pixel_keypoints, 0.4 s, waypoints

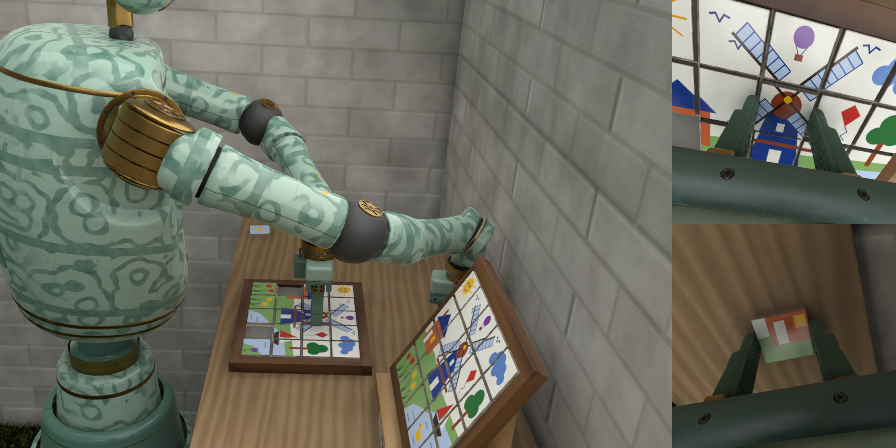R 223 206 1315, -5 91 41, 99 10 -10, 47. L -37 165 1329, -5 91 40, 3 40 -91, 47. Base. Camera 1504, 5 -91 -40

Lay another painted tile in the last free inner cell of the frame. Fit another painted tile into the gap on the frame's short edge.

R625580500602661500634666500 L482544500480646495480613504 B500500500
